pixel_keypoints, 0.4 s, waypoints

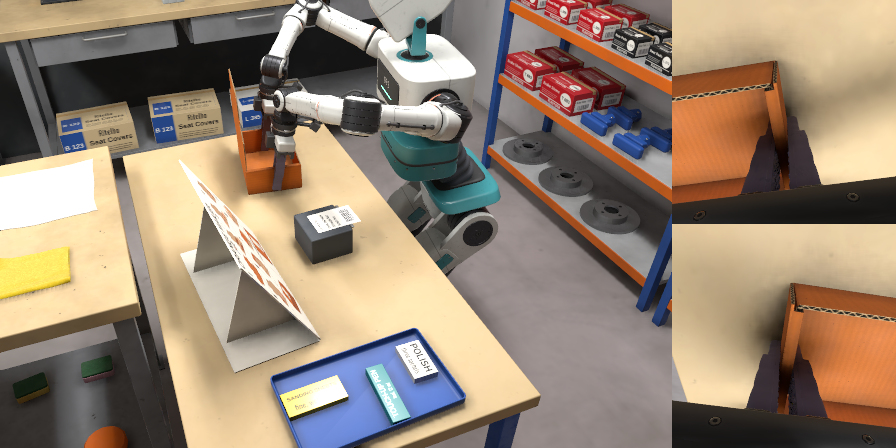R -225 -247 1946, -16 82 56, 23 58 -78, 9. L -169 -114 1766, -17 81 56, 23 58 -78, 9. Base. Camera 1790, -1 -80 -60

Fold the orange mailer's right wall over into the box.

R450334488445384488445389492 L453391485448449489447443485 B500500500
